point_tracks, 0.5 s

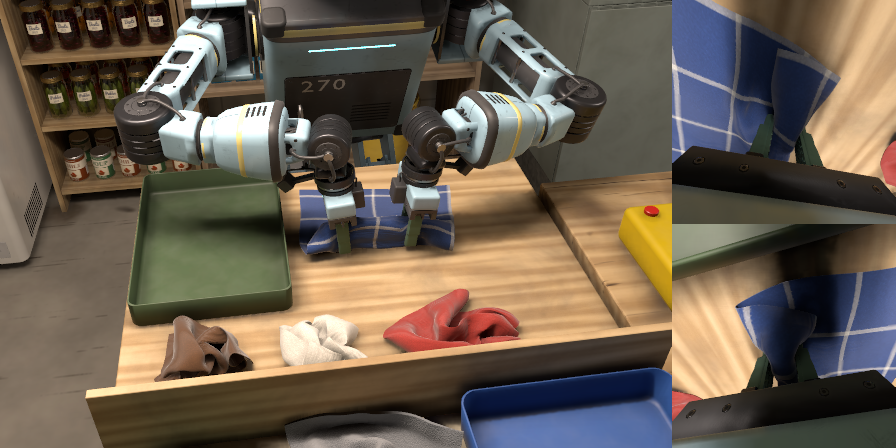R 13 30 1272, 11 78 62, -14 -60 79, 26. L 131 16 1282, -10 79 61, 14 62 -77, 27. Base. Camera 832, -1 -78 -62
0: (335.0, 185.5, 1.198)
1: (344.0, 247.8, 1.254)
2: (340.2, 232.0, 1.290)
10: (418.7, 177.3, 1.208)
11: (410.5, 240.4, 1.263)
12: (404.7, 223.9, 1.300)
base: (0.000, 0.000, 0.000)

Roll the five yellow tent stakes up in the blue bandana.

0: (332.6, 176.3, 1.222)
1: (343.3, 243.5, 1.249)
2: (340.6, 236.0, 1.283)
10: (414.8, 167.8, 1.234)
11: (410.9, 235.4, 1.261)
12: (406.3, 227.6, 1.295)
